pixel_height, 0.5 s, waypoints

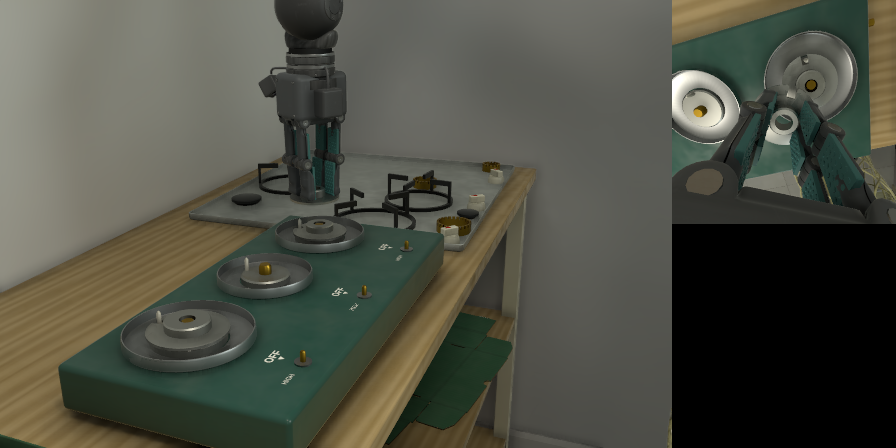R -34 257 943, 0 100 0, 81 0 59, 26. Camera 417, 0 32 95, 100 1 0

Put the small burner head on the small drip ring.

R262210153501444500491
